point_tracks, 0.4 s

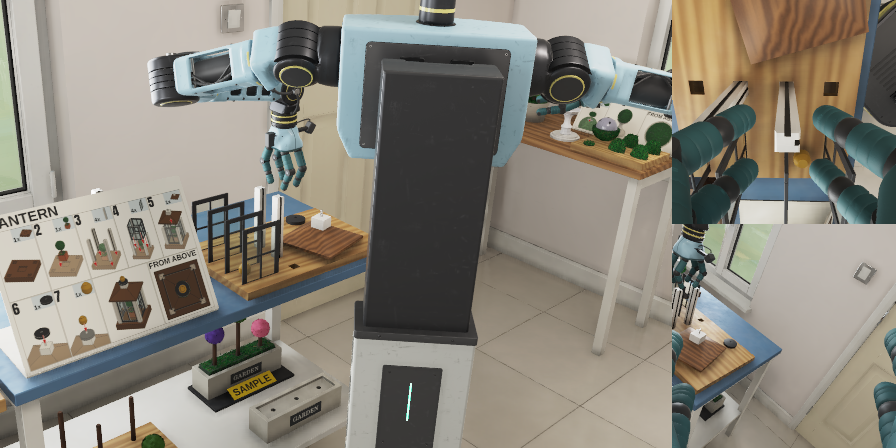R 487 -317 1847, -94 -7 33, 27 -73 63, 112, tips 19 -66 131, 19 66 131, -19 66 131, -19 -66 131. L -123 -104 1858, -4 90 43, 67 34 -66, 32, tips 19 24 131, 19 -24 131, -19 -24 131, -19 24 131. Base. Camera 879, 5 -91 -41
0: (598.8, 87.0, 1.807)
1: (541.5, 104.6, 1.805)
2: (547.5, 69.3, 1.888)
3: (0.019, -0.066, 0.131)
4: (0.019, 0.066, 0.131)
5: (-0.019, 0.066, 0.131)
6: (-0.019, -0.066, 0.131)
10: (282.9, 129.6, 1.807)
11: (289.5, 181.9, 1.841)
12: (275.5, 175.2, 1.875)
13: (0.019, 0.024, 0.131)
14: (0.019, -0.024, 0.131)
15: (-0.019, -0.024, 0.131)
16: (-0.019, 0.024, 0.131)
base: (0.000, 0.000, 0.000)

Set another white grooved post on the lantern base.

0: (598.7, 86.9, 1.806)
1: (541.3, 104.5, 1.804)
2: (547.4, 69.2, 1.887)
10: (284.1, 134.5, 1.811)
11: (290.9, 186.5, 1.846)
12: (277.0, 179.7, 1.880)
14: (0.019, -0.023, 0.131)
